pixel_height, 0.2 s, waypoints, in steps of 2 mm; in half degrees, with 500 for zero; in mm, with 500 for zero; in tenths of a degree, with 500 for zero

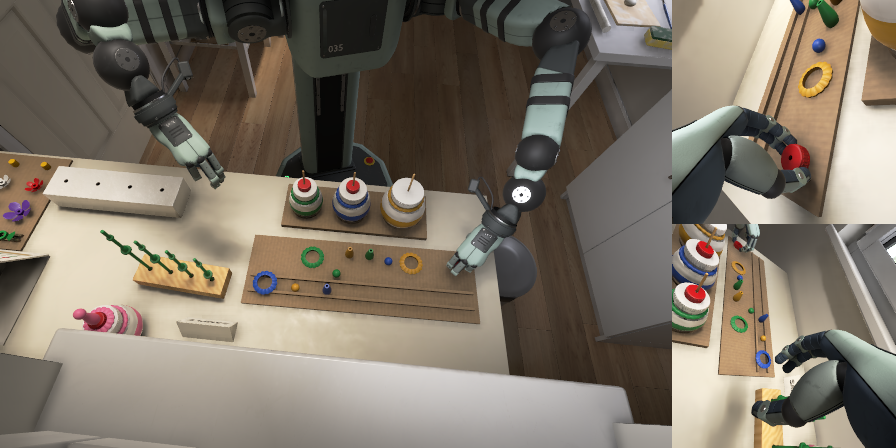R -225 519 381, 1 100 -1, 71 -1 -70, 45, tips 12 11 105, 20 68 105, 5 68 105, -8 34 55. L 284 706 284, 0 100 -1, 67 1 75, 24, tips 13 -20 104, 20 -57 105, 6 -56 105, -8 -34 50. Base. Camera 1478, 2 88 47, 100 -2 0

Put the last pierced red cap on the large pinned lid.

R206170480500498500501t500500500i500500500m500501500r500500500 L456237421501499500486t501488497i499506499m500504499r500499498 B500500499
